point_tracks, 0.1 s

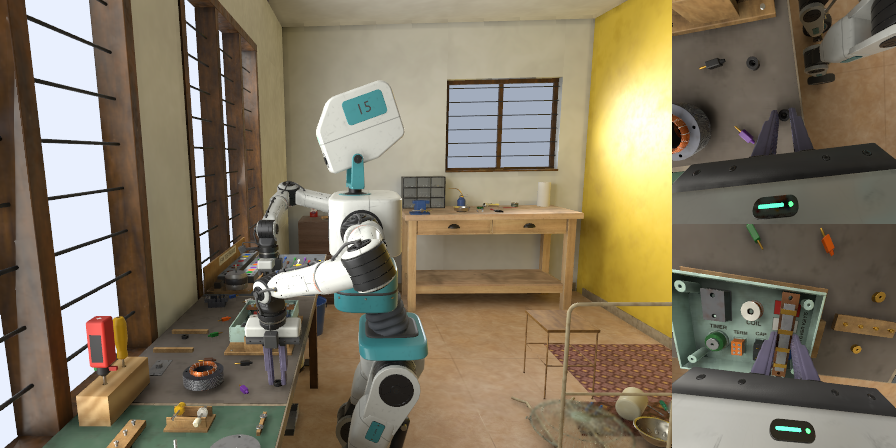R -222 272 1503, 2 99 15, 4 -15 99, 27. L -147 390 1123, 2 93 35, 100 -1 -4, 20. Base. Camera 576, -2 -99 -15
0: (268.0, 268.8, 1.485)
1: (268.2, 305.6, 1.480)
2: (270.8, 301.0, 1.526)
10: (273.4, 337.3, 1.080)
11: (284.8, 377.4, 1.122)
12: (268.9, 377.3, 1.124)
base: (0.000, 0.000, 0.000)

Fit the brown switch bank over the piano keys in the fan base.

0: (268.1, 270.6, 1.486)
1: (269.0, 306.0, 1.494)
2: (270.1, 304.0, 1.514)
10: (273.3, 337.4, 1.080)
11: (280.9, 377.4, 1.122)
12: (272.7, 377.4, 1.123)
